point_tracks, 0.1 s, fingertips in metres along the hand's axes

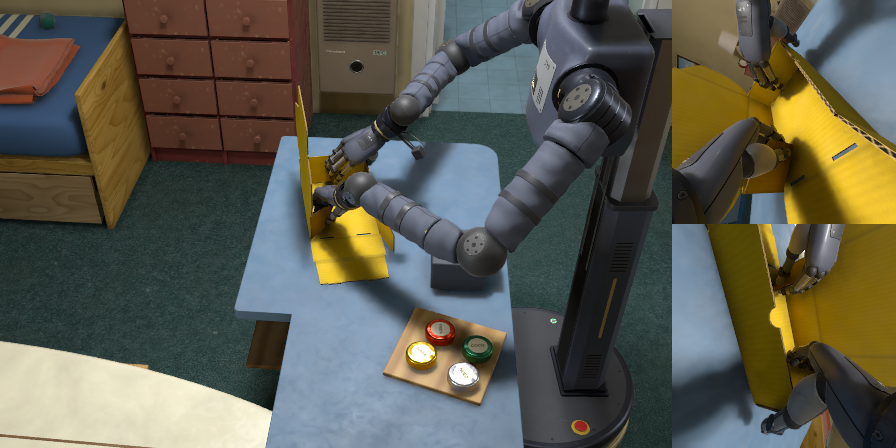R 42 -136 2061, -22 39 89, -83 41 -38, 91, tips 15 -6 124, 21 100 125, 4 100 125, -13 104 121, -27 100 104. L -20 0 1916, -33 73 60, 21 68 -70, 0, tips 20 -59 121, 19 -74 125, 3 -57 129, -11 -51 119, -23 -85 109. Base. Camera 1236, -2 -77 -63
0: (363.6, 146.3, 1.953)
1: (369.7, 160.6, 2.082)
2: (333.5, 177.7, 2.040)
3 thumb: (0.015, -0.006, 0.124)
4 index: (0.021, 0.100, 0.125)
5 middle: (0.004, 0.100, 0.125)
6 ring: (-0.013, 0.104, 0.121)
7 little: (-0.027, 0.100, 0.104)
10: (343.9, 184.1, 1.844)
11: (327.5, 225.9, 1.909)
12: (325.8, 220.1, 1.923)
13 thumb: (0.020, -0.059, 0.121)
14 index: (0.019, -0.074, 0.125)
15 middle: (0.003, -0.057, 0.129)
16 ring: (-0.011, -0.051, 0.119)
17 little: (-0.023, -0.085, 0.109)
base: (0.000, 0.000, 0.000)

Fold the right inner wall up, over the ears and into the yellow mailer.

0: (365.4, 142.4, 1.968)
1: (366.6, 158.1, 2.097)
2: (334.9, 177.0, 2.044)
3 thumb: (0.015, -0.004, 0.125)
4 index: (0.021, 0.099, 0.126)
5 middle: (0.004, 0.101, 0.125)
6 ring: (-0.013, 0.096, 0.122)
7 little: (-0.028, 0.100, 0.104)
10: (343.7, 188.5, 1.853)
11: (329.0, 230.7, 1.917)
12: (327.1, 225.0, 1.931)
13 thumb: (0.021, -0.090, 0.099)
14 index: (0.020, -0.061, 0.122)
15 middle: (0.005, -0.033, 0.117)
16 ring: (-0.011, -0.050, 0.119)
17 little: (-0.027, -0.083, 0.110)
